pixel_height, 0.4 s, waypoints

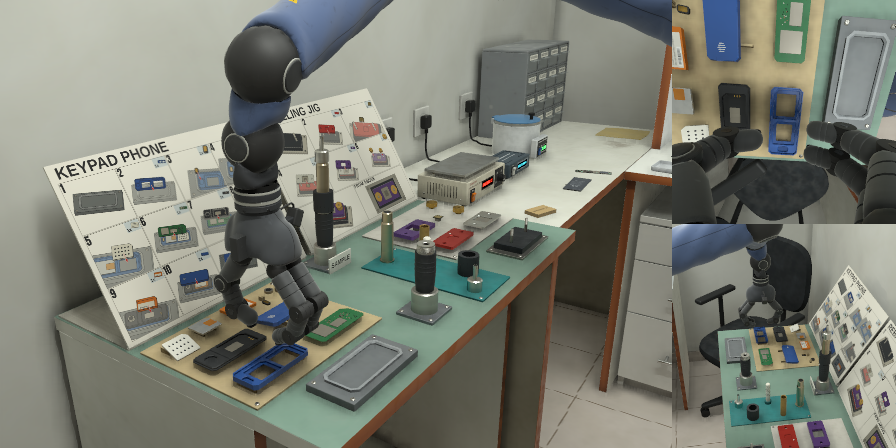R -103 443 783, 1 100 0, 81 -1 -59, 46, tips 0 -35 159, 15 34 160, -15 34 160. Camera 508, -1 35 94, 100 3 0

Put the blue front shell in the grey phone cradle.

R271361016500501501501t500500500i500500500m500500500
